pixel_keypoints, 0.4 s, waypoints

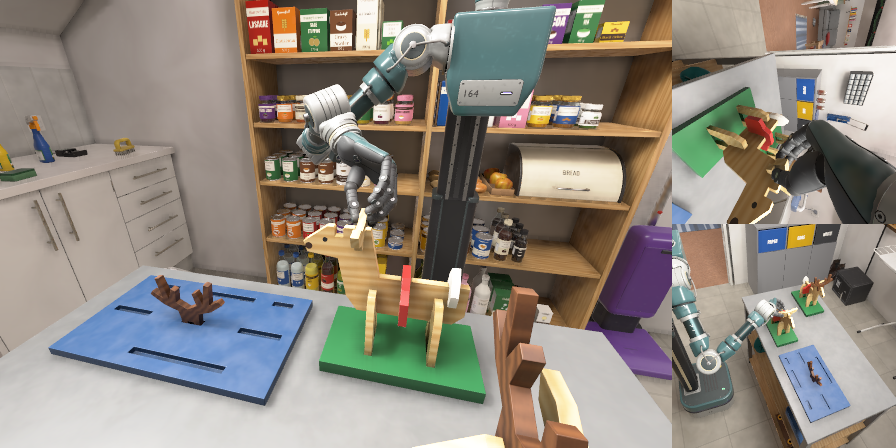R 47 -12 487, -20 91 -37, 98 17 -12, 10, tips 16 33 125, 21 59 126, 4 57 127, -13 52 122, -27 53 109. Base. Camera 425, 0 -91 -41

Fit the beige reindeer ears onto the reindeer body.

R537368471508453475537461465t499490500i500512500m500513499r500515499l499516500
